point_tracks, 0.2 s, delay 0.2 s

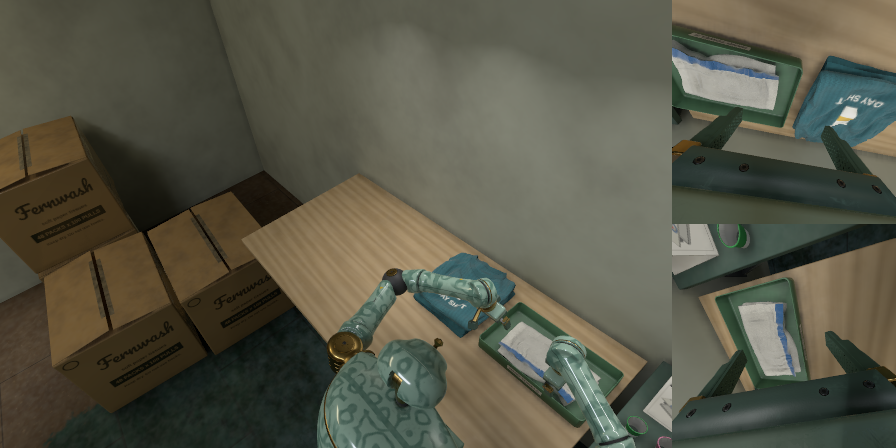R 651 442 1171, 37 55 75, -72 68 -15, 110. L 520 302 1357, 44 48 76, -58 -49 65, 110. Base. Camera 1428, -14 -73 -67
0: (563.4, 364.3, 1.082)
1: (575.6, 360.3, 1.181)
2: (546.8, 393.3, 1.162)
10: (484.9, 301.6, 1.267)
11: (475.0, 301.7, 1.400)
12: (507.5, 326.4, 1.315)
base: (0.000, 0.000, 0.000)

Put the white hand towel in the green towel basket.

0: (554.5, 371.2, 1.047)
1: (568.4, 365.4, 1.145)
2: (538.4, 399.8, 1.128)
10: (466.3, 301.6, 1.245)
11: (458.1, 301.3, 1.379)
12: (490.2, 326.2, 1.295)
